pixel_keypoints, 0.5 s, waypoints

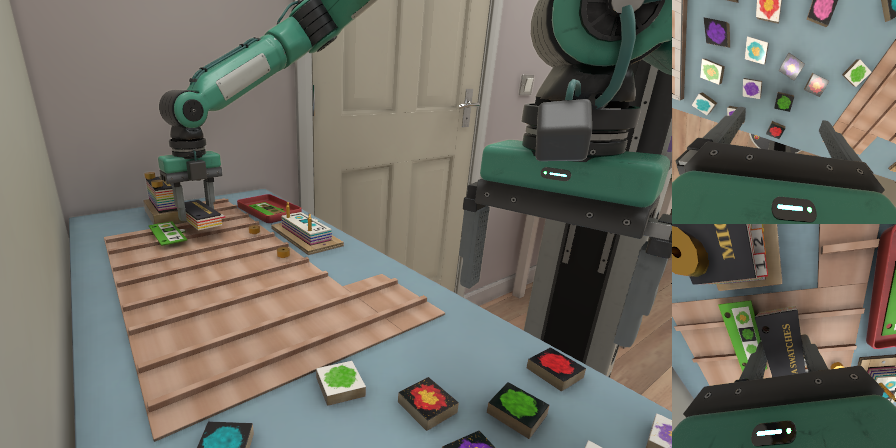R -294 -26 824, 0 94 34, 79 -21 58, 48. L 169 60 323, 0 94 34, -71 -24 66, 110. Base. Camera 304, 0 -94 -34

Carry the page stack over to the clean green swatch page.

R325405440317498445349490441 L731390499628568499796656499 B500500500
